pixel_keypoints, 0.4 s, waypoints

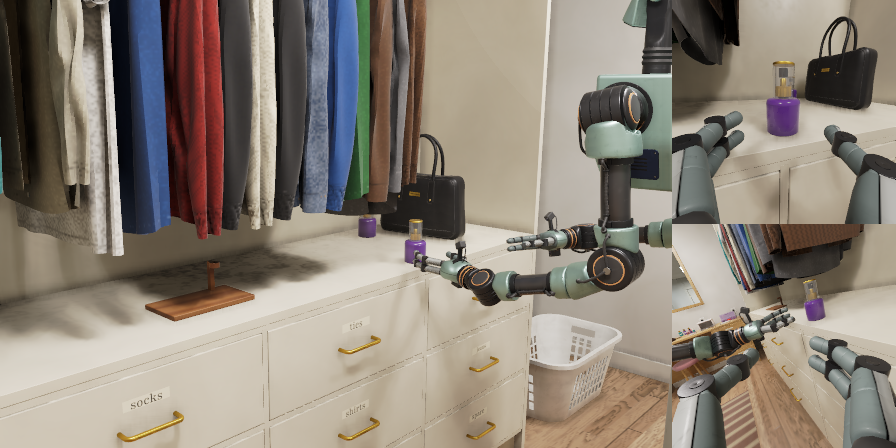R 522 59 1922, -94 9 -33, -32 5 95, 55, tips 0 -36 145, 12 36 146, -12 35 147. L 268 89 1845, -42 -28 86, 90 -5 43, 89, tips 0 54 145, 12 -53 146, -12 -53 146. Base. Camera 1298, 0 -98 -20

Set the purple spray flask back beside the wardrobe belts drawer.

done
